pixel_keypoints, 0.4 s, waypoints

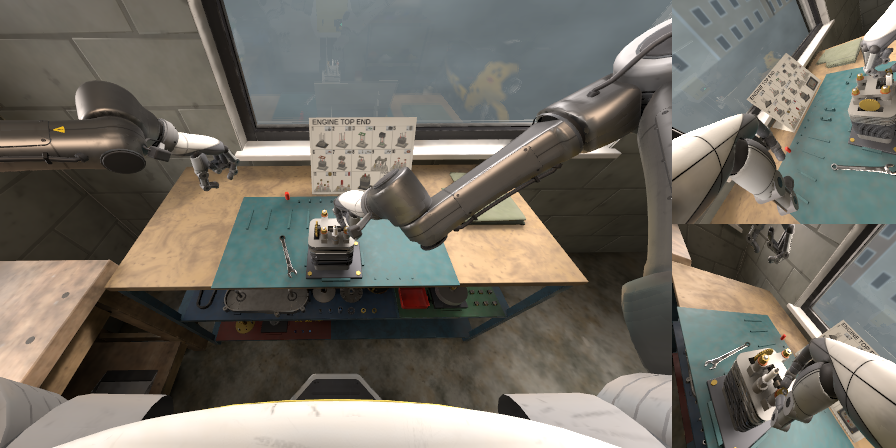R 29 14 585, -1 62 79, -56 -65 50, 2, tips 17 37 122, 19 63 123, 7 46 78, -11 43 69. L -287 -107 572, 0 64 77, -58 62 -52, 13, tips 16 -30 123, 18 -72 124, 7 -47 80, -11 -44 71. Base. Head 0 50. Camera 668, 0 -64 -77

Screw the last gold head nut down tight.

R513458500510510502510504498t501509497i501493497m500500494r500500495 L366371501383440504392432497t500500500i500500500m500500500r500500500 B500500500
